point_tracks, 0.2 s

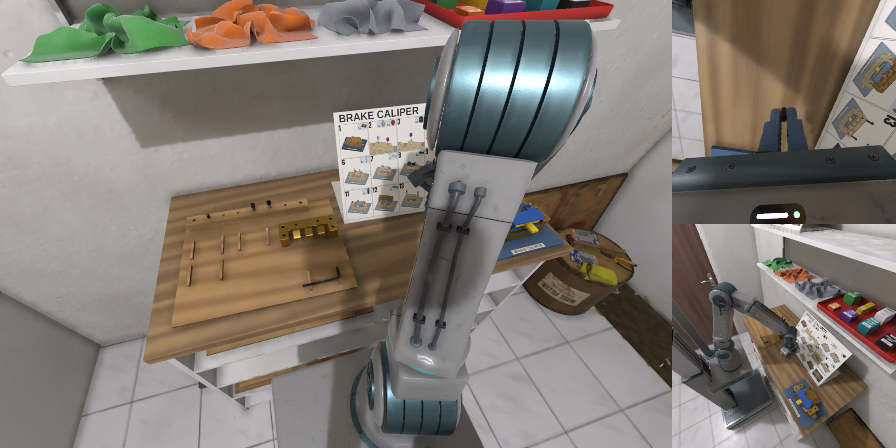R 240 -26 708, -1 66 75, -52 -65 56, 6. Base. Head -15 49. Camera 611, 0 -66 -75
0: (443.7, 175.4, 0.618)
1: (433.1, 215.9, 0.700)
2: (425.7, 209.4, 0.715)
base: (0.000, 0.000, 0.000)
head: (-0.266, 0.848)

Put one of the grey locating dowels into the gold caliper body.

0: (470.5, 176.2, 0.614)
1: (455.8, 216.2, 0.698)
2: (450.5, 210.9, 0.711)
head: (-0.263, 0.848)
